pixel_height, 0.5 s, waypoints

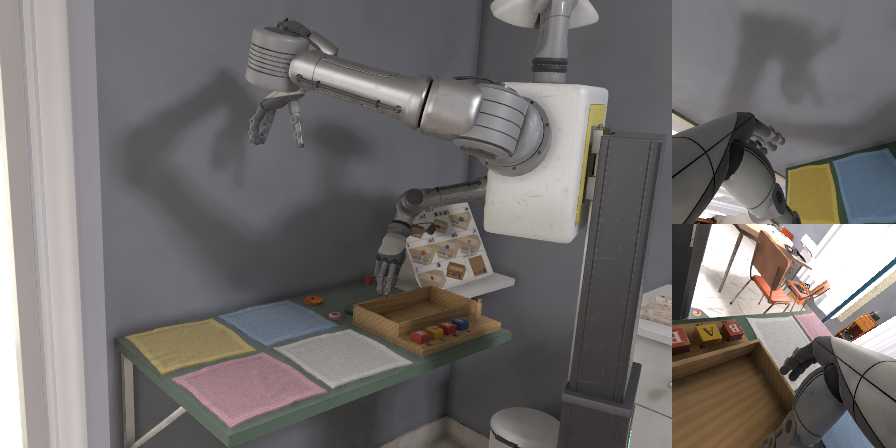R 176 553 1702, -6 100 3, -42 0 -91, 81, tips 11 3 134, 26 99 136, 7 99 136, -11 44 71. L -129 141 1545, 0 100 0, 87 0 -49, 104, tips 9 10 133, 25 -112 135, 6 -113 135, -11 -113 131. Base. Camera 669, 1 22 98, 100 -4 0

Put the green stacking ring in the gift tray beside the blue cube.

R368282105496566495499t500501500i500499500m500500500r500500500 L280140528500500500500 B500500500
